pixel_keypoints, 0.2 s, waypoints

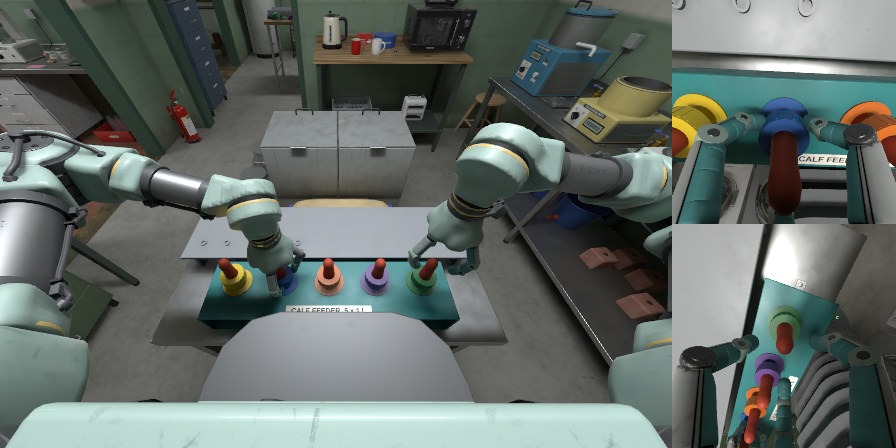R 207 71 473, 0 64 77, -20 76 -62, 65, tips 0 -41 146, 36 20 147, -35 21 147. L -132 123 538, 0 64 77, 84 -41 34, 48, tips 0 32 146, 27 -16 146, -29 -16 146. Base. Head 0 50. Camera 619, 0 -64 -77

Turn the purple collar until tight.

R605485473570519478599570477t500500500i500500500m500501500 L433533499455575476433574522t500483494i479513491m522511491 B500500500
